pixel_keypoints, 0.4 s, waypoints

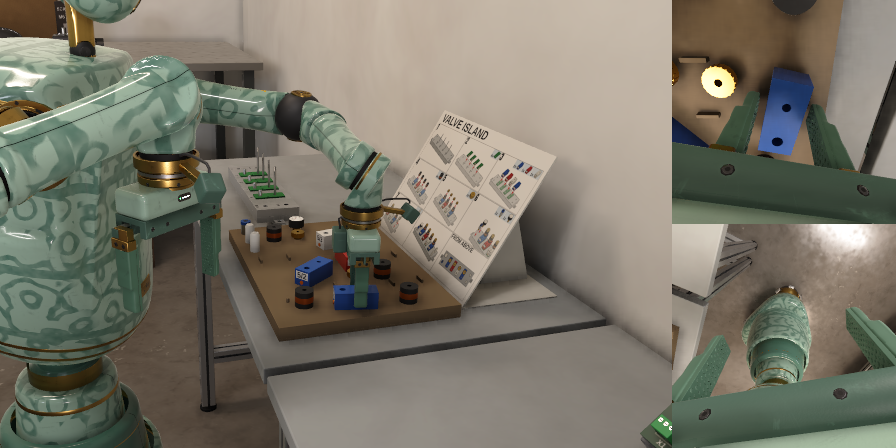R -186 66 798, -3 94 34, -55 27 -79, 110. L 37 113 1150, -2 94 34, 10 35 -93, 46. Base. Camera 520, 3 -94 -34

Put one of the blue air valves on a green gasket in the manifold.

L524499501522605517521596484 B500500500
